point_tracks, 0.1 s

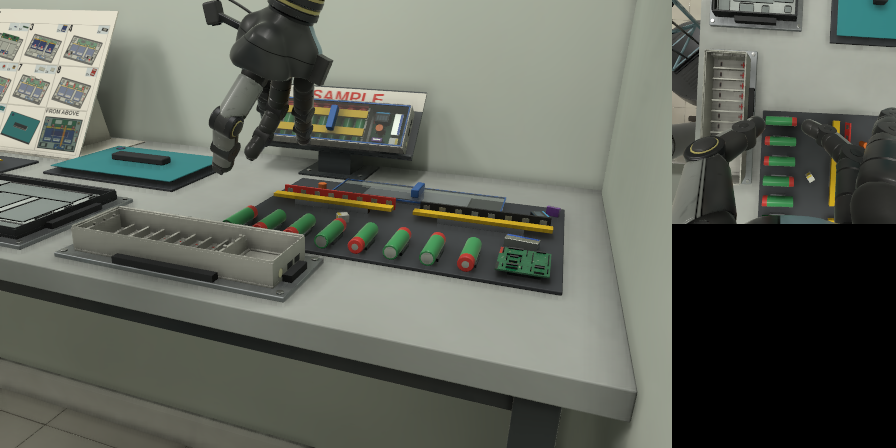R -119 -94 727, -39 81 44, 36 -31 88, 49, tips 0 -38 176, 30 122 159, 0 35 178, -30 122 159. Base. Camera 269, 2 -94 -34
0: (273.4, 59.5, 0.674)
1: (226.2, 154.1, 0.697)
2: (253.7, 143.2, 0.758)
3: (0.000, -0.038, 0.176)
4: (0.030, 0.122, 0.159)
5: (0.000, 0.035, 0.178)
6: (-0.030, 0.122, 0.159)
base: (0.000, 0.000, 0.000)

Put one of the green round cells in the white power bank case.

0: (275.4, 87.1, 0.684)
1: (228.0, 179.0, 0.707)
2: (255.0, 166.4, 0.768)
4: (0.030, 0.125, 0.157)
6: (-0.030, 0.125, 0.157)
